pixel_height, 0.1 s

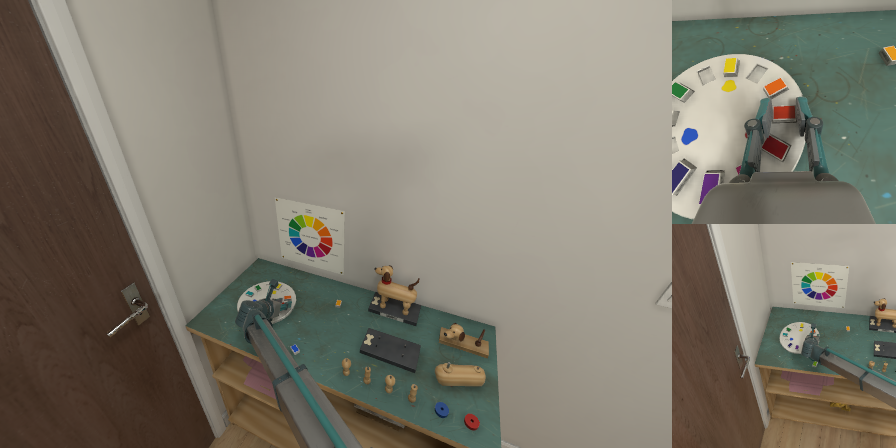R -206 856 836, 33 56 76, 92 0 -39, 30. Base. Camera 895, 0 51 86, 100 0 0

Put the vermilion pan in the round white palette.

R283303035499500500497 B500500500
